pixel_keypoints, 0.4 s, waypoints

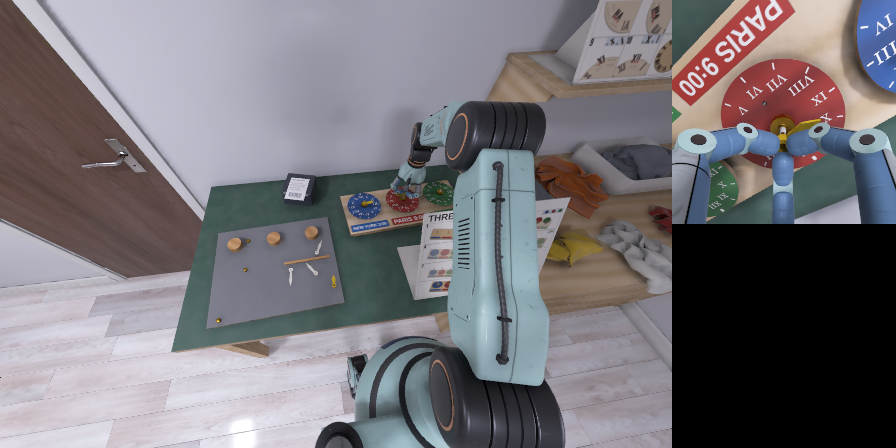R 268 -121 875, 0 56 83, -56 -69 47, 8, tips 0 -13 132, 11 5 132, -10 5 132. Base. Head -7 56. Camera 734, 0 -56 -83

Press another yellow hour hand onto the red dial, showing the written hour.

R575422512568457513565453507t500502498i497498497m501498499 B500500500
